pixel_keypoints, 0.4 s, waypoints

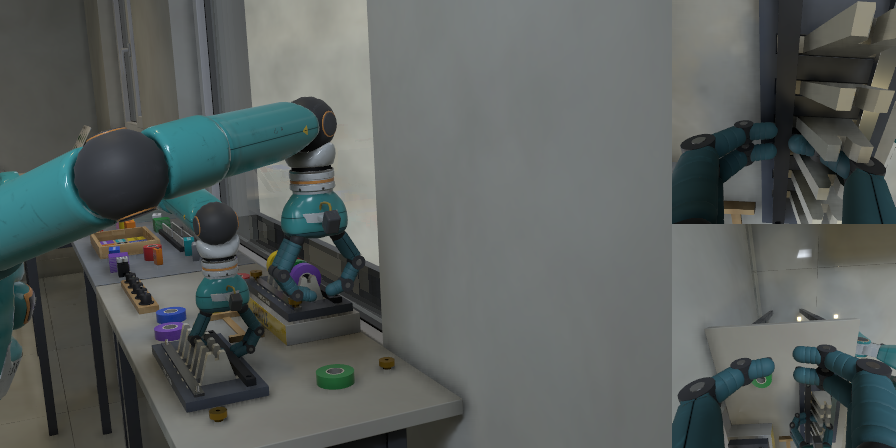R -22 101 1079, 6 98 17, -93 12 -36, 17, tips 0 -18 130, 12 16 130, -12 16 130. L -184 228 1365, 6 98 19, -92 13 -37, 10, tips 0 13 128, 12 -14 130, -12 -14 130. Base. Camera 487, -6 -98 -18

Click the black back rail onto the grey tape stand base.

R477479500498607501469614499t500501500i500500500m500500500 L386597500383700499403694501t500502500i500498500m500498500 B500500500
